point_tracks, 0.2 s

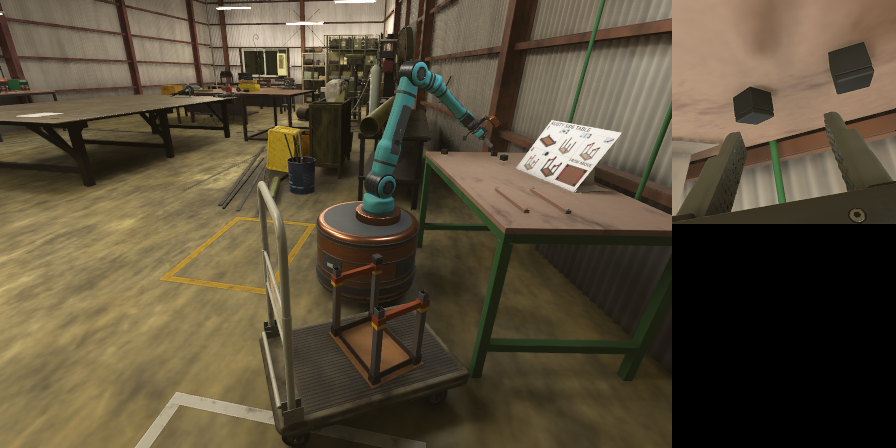R 964 -498 2166, 72 69 11, 24 -39 89, 60. Base. Camera 1214, 1 -91 -40
0: (476.0, 129.8, 2.152)
1: (489.8, 144.8, 2.130)
2: (487.8, 142.4, 2.202)
base: (0.000, 0.000, 0.000)

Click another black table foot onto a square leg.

0: (476.9, 129.7, 2.194)
1: (490.8, 144.3, 2.178)
2: (487.7, 141.9, 2.251)
